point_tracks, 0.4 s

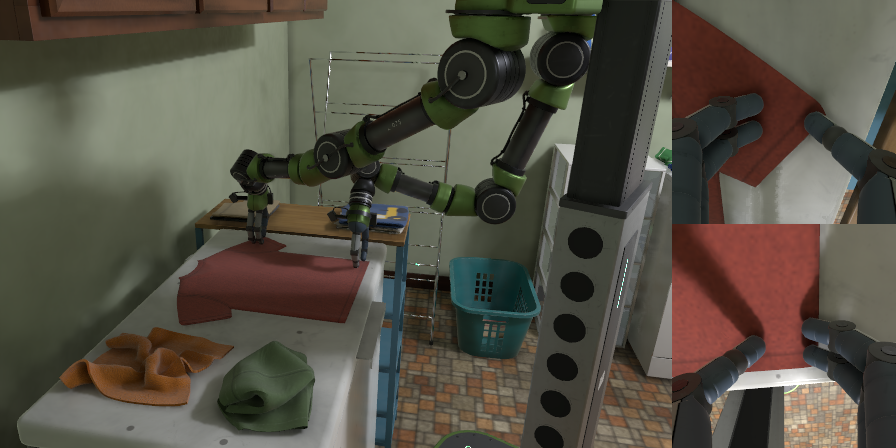R 58 93 1511, -2 93 36, 21 -35 91, 28, tips 0 -23 146, 12 22 146, -12 22 146. L -221 34 1650, -1 93 36, 21 -35 91, 31, tips 0 25 145, 12 -24 146, -12 -24 146. Base. Camera 1496, 2 -93 -36
0: (358.1, 215.6, 1.468)
1: (355.1, 261.4, 1.489)
2: (358.3, 254.2, 1.533)
3: (0.000, -0.023, 0.146)
4: (0.012, 0.022, 0.146)
5: (-0.012, 0.022, 0.146)
10: (257.5, 195.6, 1.607)
11: (262.0, 231.6, 1.674)
12: (256.2, 238.1, 1.627)
13: (0.000, 0.025, 0.145)
14: (0.012, -0.024, 0.146)
15: (-0.012, -0.024, 0.146)
base: (0.000, 0.000, 0.000)

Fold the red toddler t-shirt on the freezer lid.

0: (358.1, 217.0, 1.469)
1: (355.1, 262.9, 1.490)
2: (358.3, 255.5, 1.534)
4: (0.012, 0.022, 0.147)
5: (-0.012, 0.022, 0.147)
10: (257.6, 196.7, 1.608)
11: (262.1, 232.7, 1.675)
12: (256.2, 239.2, 1.627)
13: (0.000, 0.025, 0.146)
14: (0.012, -0.024, 0.147)
15: (-0.012, -0.024, 0.147)
